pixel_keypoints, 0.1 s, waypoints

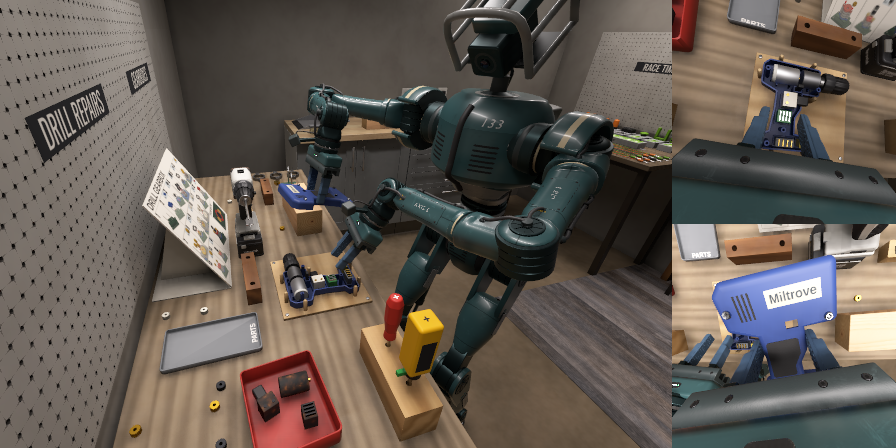R -56 -80 889, -24 89 38, -47 -45 76, 57. L 8 85 816, -59 73 33, -23 -55 80, 40. Base. Camera 592, 3 -87 -50

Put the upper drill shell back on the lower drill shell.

R481426515481496528473480521 L561505417524534453527562457 B500499500
